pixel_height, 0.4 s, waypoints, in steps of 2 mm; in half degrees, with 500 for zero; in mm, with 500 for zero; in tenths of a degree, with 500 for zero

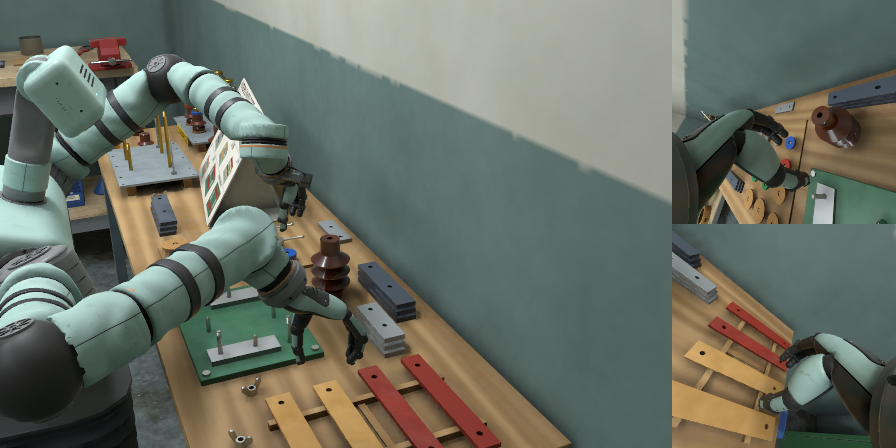R -23 541 807, -1 100 0, 99 1 12, 53, tips 13 7 105, 18 72 105, 3 72 105. L -92 518 1218, -8 100 5, -33 2 -94, 54, tips 13 -6 105, 18 -72 105, 3 -72 105. Base. Camera 1493, -1 40 92, 100 2 0

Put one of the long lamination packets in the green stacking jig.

R325354476500500500501t500499500i500500500m500500500 L352219482502551504501i500500500m500500500
